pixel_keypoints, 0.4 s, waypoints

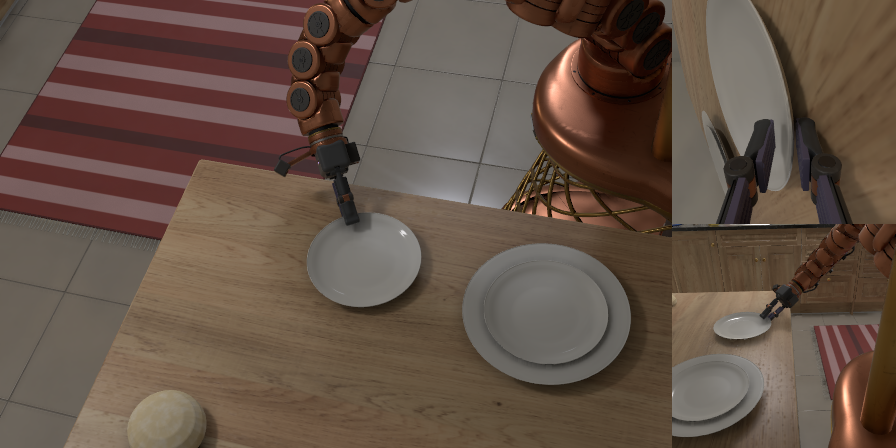R 26 -13 1790, 29 95 -8, -7 10 99, 17. Camera 1447, -10 -59 -80

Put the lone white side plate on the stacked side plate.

R495396499515489497513493500
